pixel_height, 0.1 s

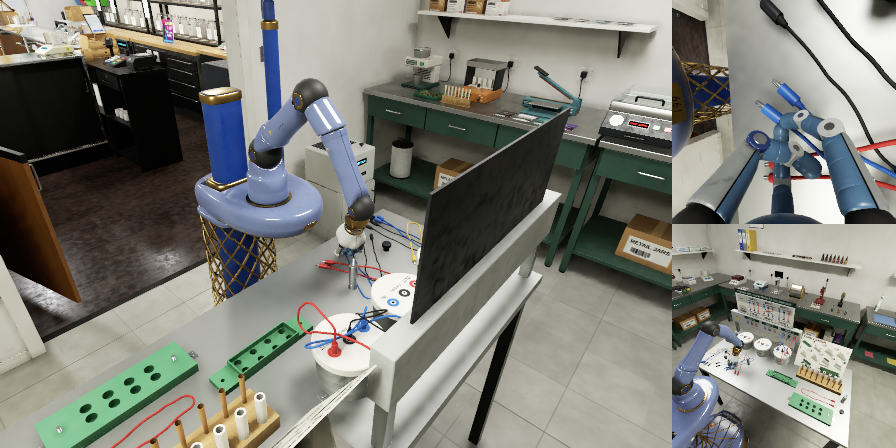R 42 773 1115, -15 88 44, 29 47 -84, 12, tips 0 28 99, 8 0 142, -7 0 142. Base. Camera 794, 1 51 86, 100 -2 0

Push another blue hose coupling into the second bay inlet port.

R344252014500500500504t500500500i484498490m517500489
